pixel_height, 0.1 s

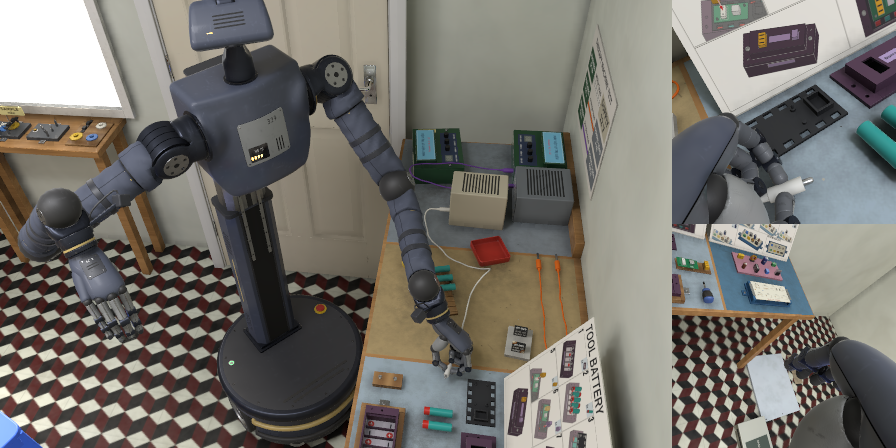R -464 885 737, 0 100 0, 59 0 -81, 96, tips 15 -12 123, 21 106 124, 4 106 125, -13 107 122, -28 104 102. L 175 1286 832, -21 91 -37, -91 -5 40, 0, tips 17 -35 106, 19 -56 108, 7 -44 68, -10 -41 60, -21 -41 55. Base. Camera 1311, -5 68 73, 100 7 0

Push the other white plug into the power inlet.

R123309426 L448370028500499500500t501489495i502511494m500500497r500500498l500500499 B500500500
